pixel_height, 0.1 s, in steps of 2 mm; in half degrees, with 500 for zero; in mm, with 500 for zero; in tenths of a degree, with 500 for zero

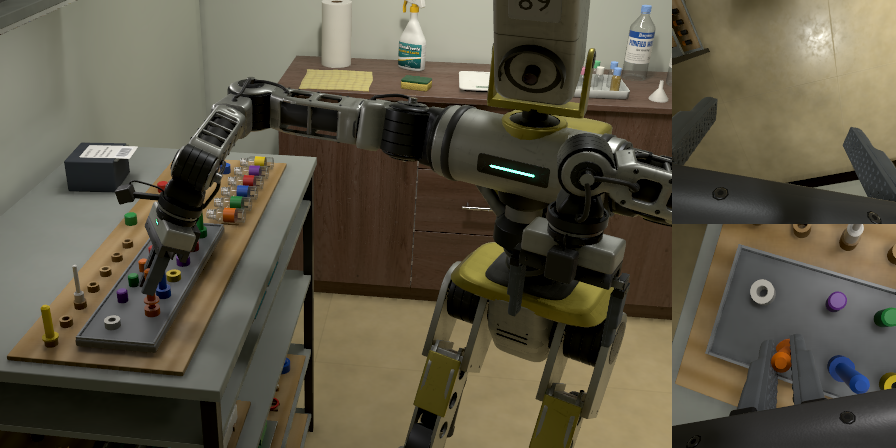R -294 656 1094, -40 90 -16, -38 -1 92, 12. L 288 547 835, 0 100 0, 83 0 -56, 110. Base. Camera 1607, 0 45 90, 100 -1 0

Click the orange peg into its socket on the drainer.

R148288471500500500488 L560319530
